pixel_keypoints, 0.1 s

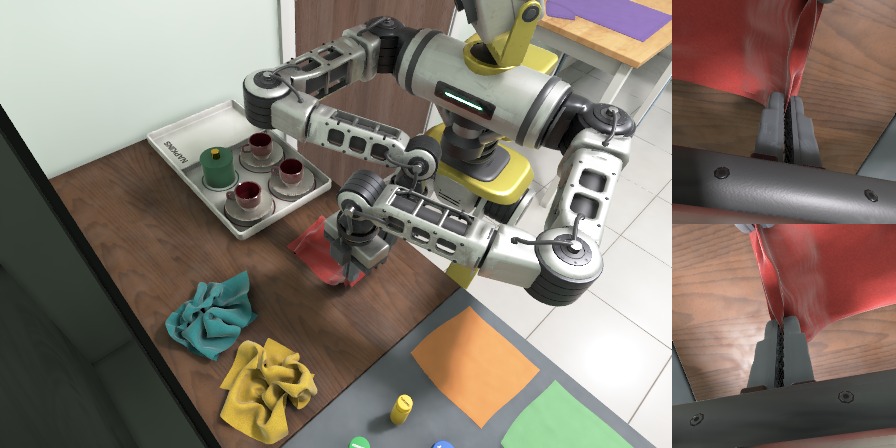R 92 46 868, -24 75 62, -68 -58 45, 3. L 28 91 827, -5 64 76, 67 59 -45, 4. Base. Camera 750, 5 -65 -76

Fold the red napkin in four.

R566461498551539497541526500 L519510498517575500511566497 B500500500
